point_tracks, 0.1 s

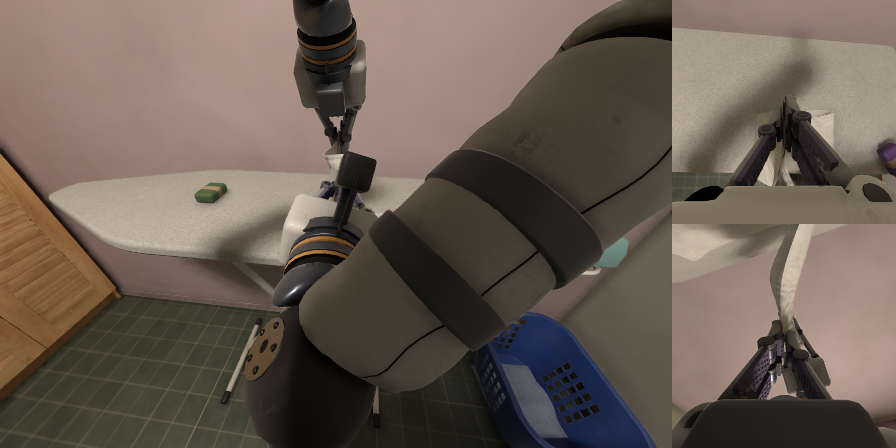R 3 -59 306, 7 -60 80, -96 -26 -11, 2. L 7 -140 392, 10 38 92, 99 -1 -10, 3. Camera 1150, 0 -82 -57
0: (329.6, 237.1, 0.210)
1: (345.2, 182.4, 0.307)
2: (329.6, 177.8, 0.305)
10: (331.0, 75.5, 0.282)
11: (345.4, 142.6, 0.391)
12: (332.5, 143.2, 0.393)

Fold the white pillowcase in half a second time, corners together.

0: (339.6, 239.3, 0.210)
1: (355.6, 187.1, 0.309)
2: (342.4, 181.1, 0.306)
10: (347.3, 82.1, 0.282)
11: (353.7, 146.1, 0.393)
12: (342.2, 145.9, 0.395)
